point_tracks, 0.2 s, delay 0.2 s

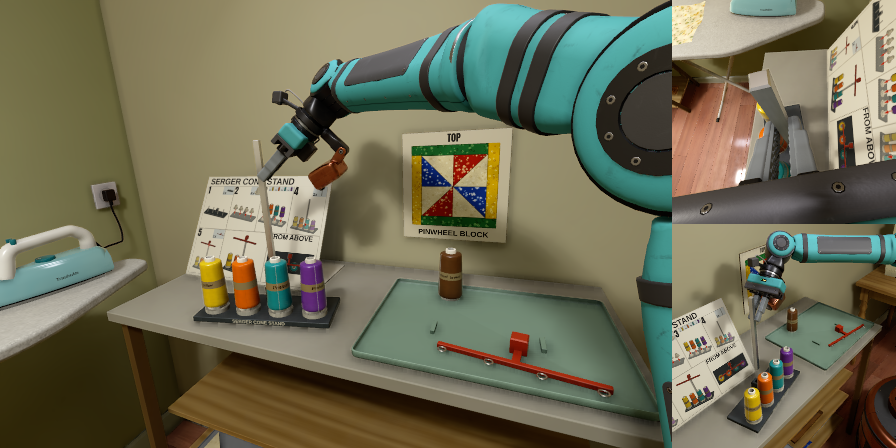R -146 -104 748, -67 68 31, 18 -26 95, 11. Camera 379, -6 -97 -25
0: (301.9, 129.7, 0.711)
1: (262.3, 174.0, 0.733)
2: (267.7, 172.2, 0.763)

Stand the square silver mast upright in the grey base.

0: (303.6, 152.6, 0.721)
1: (265.0, 194.1, 0.751)
2: (268.6, 192.4, 0.770)
